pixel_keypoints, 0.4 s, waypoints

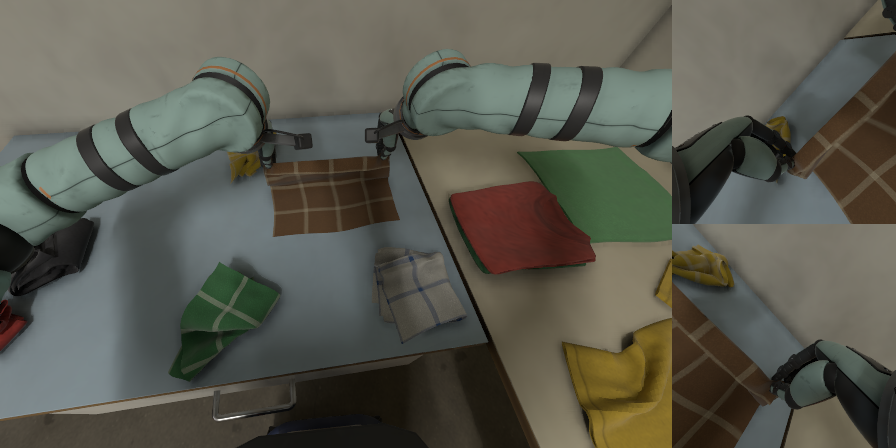R 92 -132 521, -3 55 83, -14 -83 54, 0, tips 15 36 102, 18 48 105, 4 44 104. L -119 -107 490, -3 55 83, 14 83 -54, 0, tips 12 -40 102, 19 -46 105, 3 -44 104. Base. Head -5 38. Camera 566, 2 -57 -82

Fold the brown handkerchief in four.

R564335505551424504549412504t502525485i497478489m499493496 L420354505435444504434432504t505476486i496521489m501508496 B500500500
